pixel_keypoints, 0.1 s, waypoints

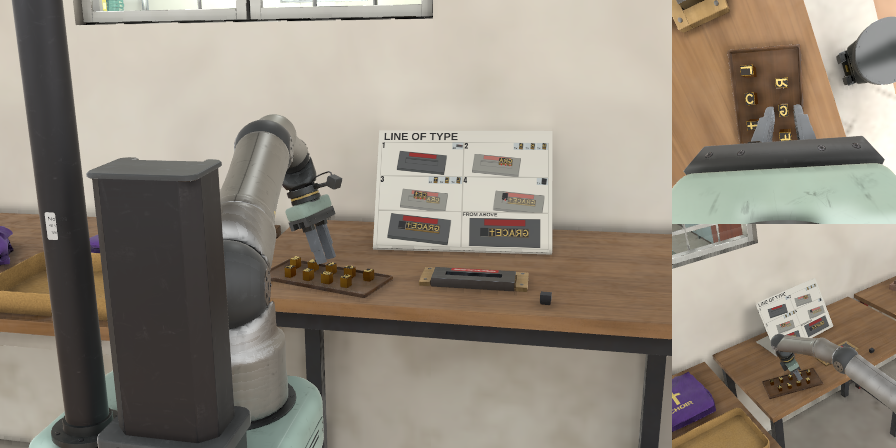R -23 67 1754, 32 94 9, -50 25 -83, 28. Base. Camera 608, -3 -96 -27

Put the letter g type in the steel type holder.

R470467501494543501482552501 B501500500
